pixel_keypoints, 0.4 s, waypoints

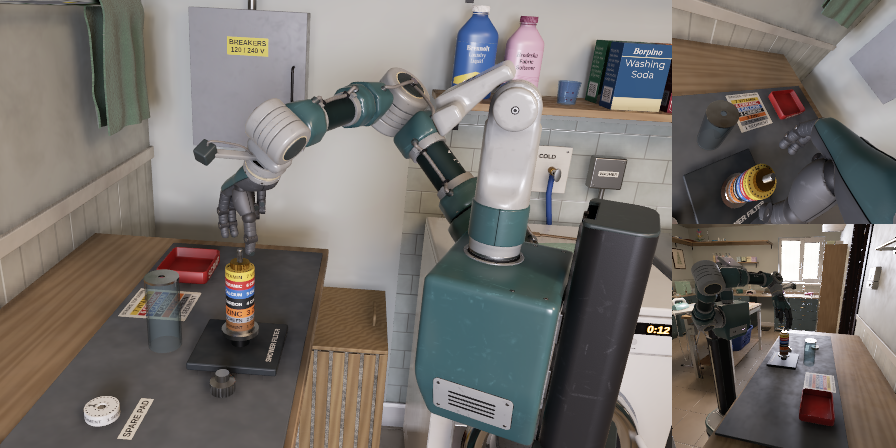R -159 23 958, -5 94 33, -53 -31 79, 70, tips 15 4 125, 23 89 126, 6 89 126, -10 40 66, -21 39 60. Base. Camera 580, 5 -94 -34

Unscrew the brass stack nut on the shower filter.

R403442512412556520396534503t500516499i500488499m500487498r500501499l500500499 B500500500
